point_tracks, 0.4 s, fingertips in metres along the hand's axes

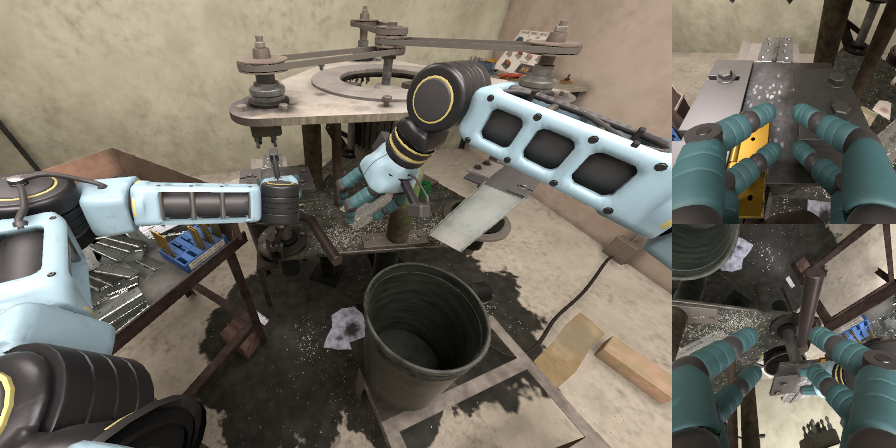R 45 -30 458, -35 49 80, -89 10 -45, 39, tips 19 -28 131, 19 28 131, -19 28 131, -19 -28 131. L -141 -95 658, -20 -26 94, 97 -15 17, 12, tips 18 14 131, 19 -14 131, -19 -9 129, -19 14 131. Base. Head 29 40. Camera 572, 0 -76 -65
0: (397.3, 159.3, 0.362)
1: (374.6, 204.8, 0.472)
2: (346.1, 207.4, 0.445)
3 thumb: (0.019, -0.028, 0.131)
4 index: (0.019, 0.028, 0.131)
5 middle: (-0.019, 0.028, 0.131)
6 ring: (-0.019, -0.028, 0.131)
10: (279.2, 192.6, 0.545)
11: (285.5, 184.5, 0.661)
12: (272.9, 186.1, 0.655)
13 thumb: (0.018, 0.014, 0.131)
14 index: (0.019, -0.014, 0.131)
15 middle: (-0.019, -0.009, 0.129)
16 ring: (-0.019, 0.014, 0.131)
base: (0.000, 0.000, 0.000)
head: (0.499, 0.701)

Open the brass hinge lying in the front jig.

0: (397.2, 159.2, 0.362)
1: (374.6, 204.8, 0.471)
2: (345.9, 207.4, 0.445)
10: (270.3, 184.6, 0.528)
11: (278.4, 177.7, 0.644)
12: (265.1, 179.3, 0.638)
15 middle: (-0.019, -0.020, 0.132)
head: (0.500, 0.702)
